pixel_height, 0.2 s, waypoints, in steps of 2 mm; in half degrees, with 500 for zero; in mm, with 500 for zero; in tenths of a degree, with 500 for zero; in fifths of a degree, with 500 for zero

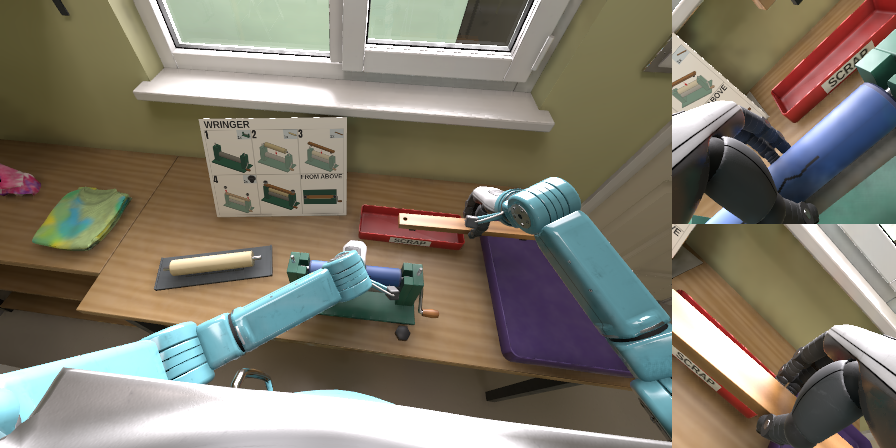R 303 528 379, 0 100 0, 11 0 99, 26, tips 15 24 124, 21 65 125, 4 66 125. L 45 639 318, 0 100 0, -11 0 -99, 55, tips 15 -12 124, 21 -84 126, 4 -79 126. Base. Head 6 54. Camera 1495, 0 81 59, 100 0 0

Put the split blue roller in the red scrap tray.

R470224484500500500485t501522494i499485495m500493497 L354272427500500500493t500496500i500502500m500506500 B500500500
